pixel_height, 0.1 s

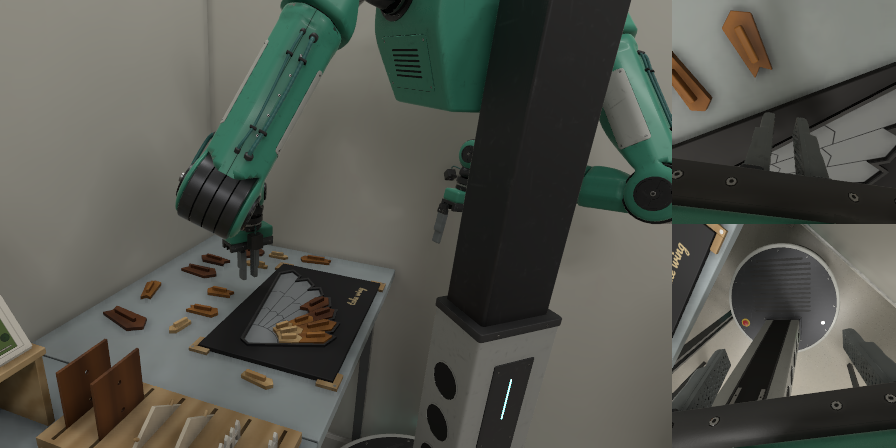R 322 382 996, -13 99 -8, 86 16 48, 110. L -182 489 951, 1 100 -1, 77 0 64, 19. Base. Camera 561, 2 34 94, 100 -7 0

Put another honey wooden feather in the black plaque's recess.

R454237179 L230270069500457501500 B500500500
